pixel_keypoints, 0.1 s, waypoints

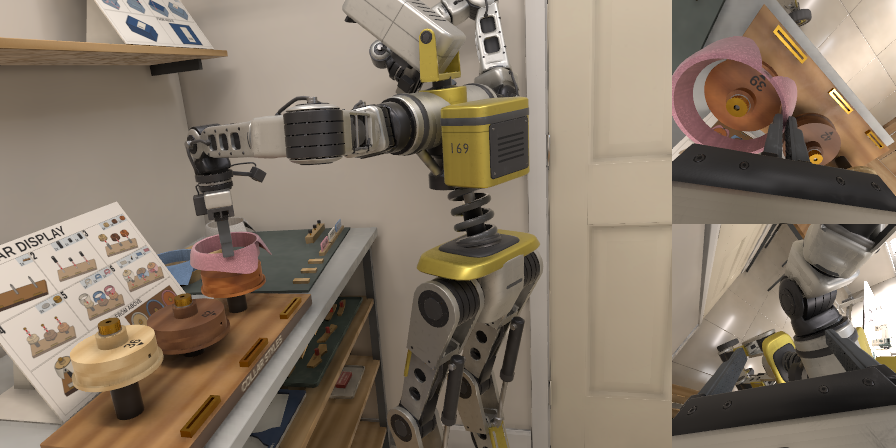R 272 -319 1359, 72 65 -24, 22 -54 -82, 110. L -209 50 1016, 12 96 23, 24 20 -95, 6. Base. Camera 467, -11 -96 -26

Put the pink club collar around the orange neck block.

R569274501594341501613287501 L382461510394552510393549504 B500500500
